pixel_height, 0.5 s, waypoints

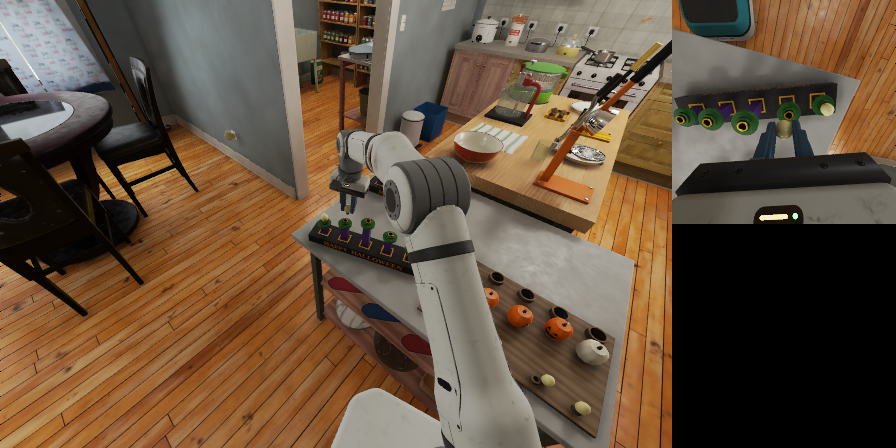R 39 559 636, -1 100 0, -92 -1 40, 22. Base. Camera 745, 0 71 71, 100 0 0

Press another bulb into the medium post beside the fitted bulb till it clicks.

R344211160501500500478 B500500500
